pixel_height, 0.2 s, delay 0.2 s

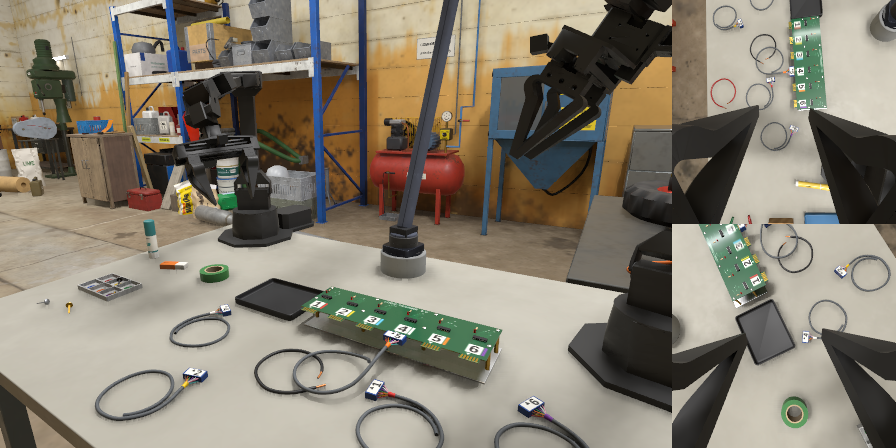R -189 149 731, 31 86 -39, -83 5 -56, 66. L 199 47 435, -43 87 23, 64 12 76, 44. Camera 357, -1 27 96, 100 3 0

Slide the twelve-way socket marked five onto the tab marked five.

R216177230499500500500 L485198253476541492500
